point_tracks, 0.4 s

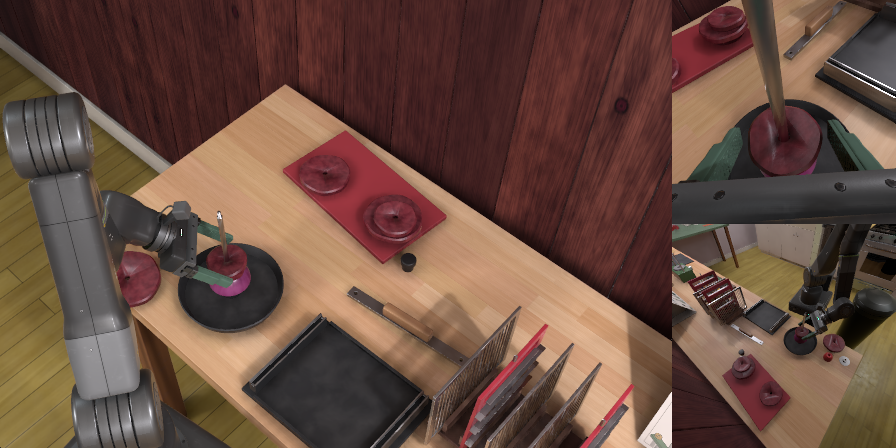R -202 64 1608, 77 35 53, 6 79 -61, 86. Base. Camera 1420, 0 -61 -79
0: (166.3, 235.7, 1.544)
1: (224.2, 235.0, 1.640)
2: (223.5, 282.7, 1.575)
base: (0.000, 0.000, 0.000)

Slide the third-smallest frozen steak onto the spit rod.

0: (154.7, 231.8, 1.536)
1: (213.5, 229.1, 1.636)
2: (212.1, 282.2, 1.564)
